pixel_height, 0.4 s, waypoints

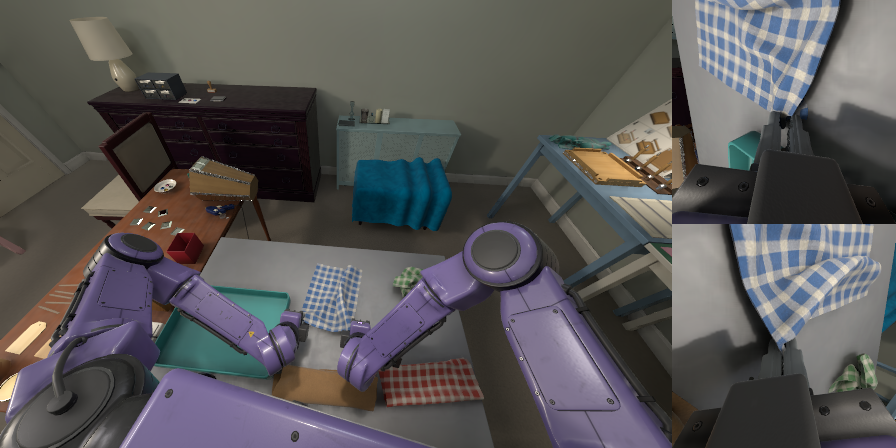R 67 703 208, 9 82 57, 12 -57 81, 6. L -112 703 234, 9 82 57, -12 58 -81, 12. Base. Camera 729, 0 75 66, 100 0 0

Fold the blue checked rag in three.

R357329025496500501508 L298320026495500501503 B500500500
